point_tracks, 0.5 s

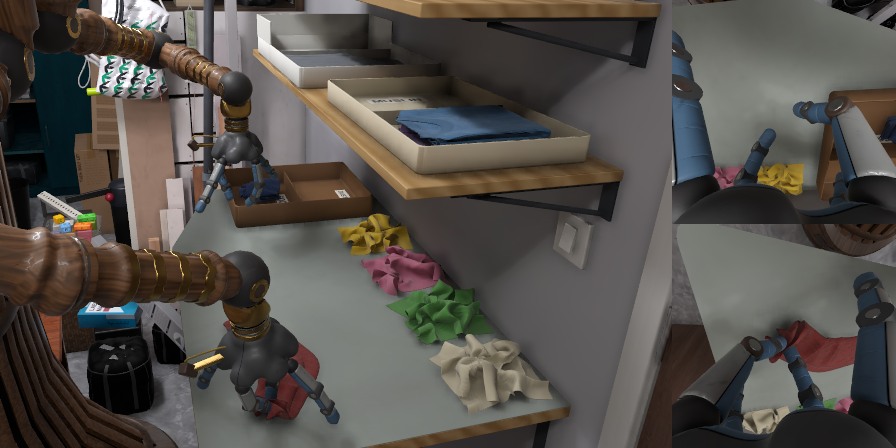R -118 300 1071, 6 78 62, 32 -60 73, 0, tips 0 -8 179, 122 0 174, 0 12 183, -119 0 175. L -252 -71 1634, -3 91 40, -84 -24 48, 44, tips 0 31 179, 145 0 159, 0 -32 179, -146 0 157. Camera 1552, 3 -91 -41
0: (256.1, 352.3, 0.997)
1: (263.4, 403.1, 1.064)
2: (268.2, 393.5, 1.079)
3: (0.000, -0.008, 0.179)
4: (0.122, 0.000, 0.174)
5: (0.000, 0.012, 0.183)
6: (-0.119, 0.000, 0.175)
10: (236.7, 151.6, 1.585)
11: (229.1, 193.2, 1.649)
12: (247.8, 198.5, 1.618)
13: (0.000, 0.031, 0.179)
14: (0.145, 0.000, 0.159)
15: (0.000, -0.032, 0.179)
16: (-0.146, 0.000, 0.157)

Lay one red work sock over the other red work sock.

0: (272.1, 323.0, 1.041)
1: (268.4, 387.0, 1.074)
2: (273.2, 380.7, 1.092)
3: (0.000, 0.022, 0.158)
4: (0.117, 0.000, 0.176)
5: (0.000, -0.037, 0.144)
6: (-0.116, 0.000, 0.177)
10: (236.6, 151.5, 1.585)
11: (229.0, 193.1, 1.649)
12: (247.7, 198.4, 1.618)
14: (0.147, 0.000, 0.157)
16: (-0.147, 0.000, 0.157)
